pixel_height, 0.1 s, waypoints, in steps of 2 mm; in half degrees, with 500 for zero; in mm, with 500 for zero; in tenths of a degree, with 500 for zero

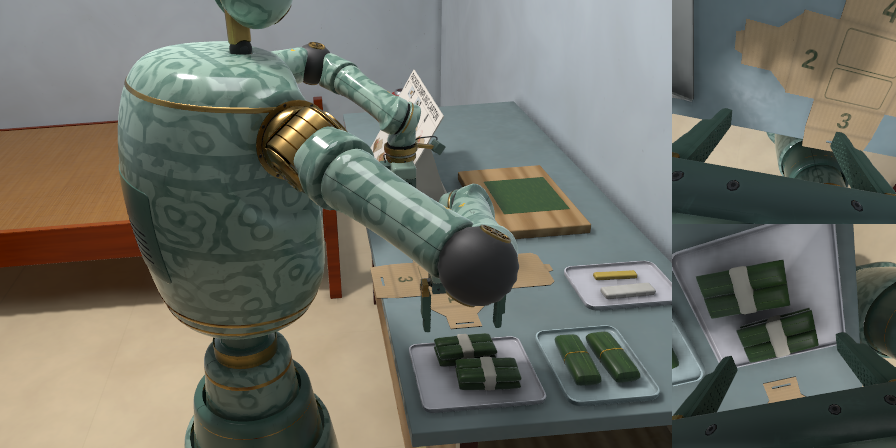R 176 695 961, -1 100 0, -100 -1 -4, 110. L 106 667 1345, 0 100 -2, 6 -2 -100, 110. Base. Camera 1575, -3 46 89, 100 6 0

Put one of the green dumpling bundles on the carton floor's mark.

R462331432500499500500 L401209453500501500500 B500500500
